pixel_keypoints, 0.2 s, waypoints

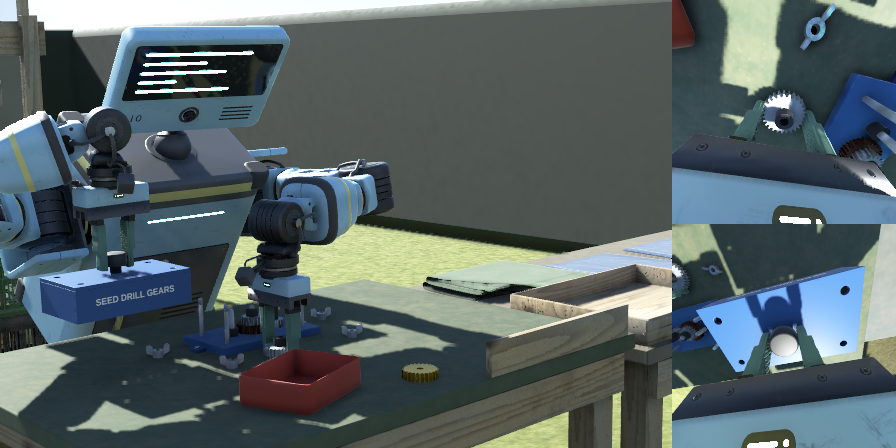R -349 58 1729, 3 99 17, -76 13 -64, 35. L -91 201 1814, 3 99 16, -66 -10 74, 52. Base. Camera 490, -2 -99 -15

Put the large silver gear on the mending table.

R275439500292549498267554502 L442577501433678499456688503
